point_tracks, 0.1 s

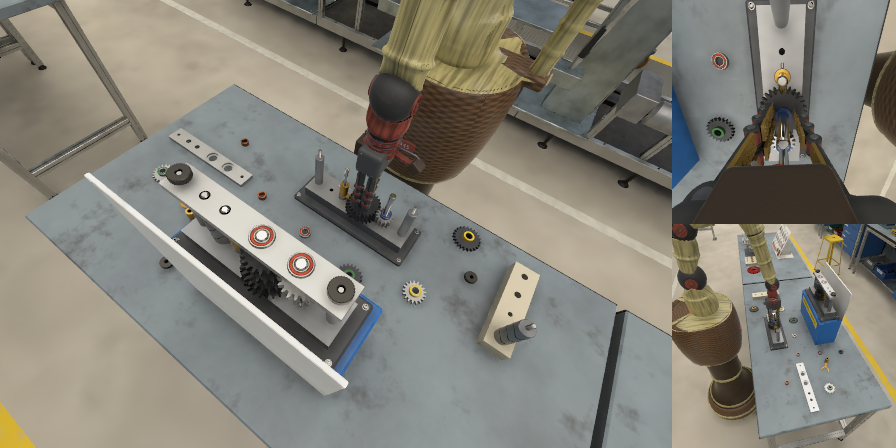R 73 -66 718, -8 51 86, 56 -69 46, 31. Base. Camera 675, 8 -51 -86
0: (375.0, 161.3, 0.615)
1: (359.8, 202.5, 0.706)
2: (370.7, 188.8, 0.730)
base: (0.000, 0.000, 0.000)

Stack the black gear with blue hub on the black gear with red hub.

0: (375.0, 161.2, 0.615)
1: (359.2, 203.3, 0.704)
2: (371.3, 187.9, 0.731)
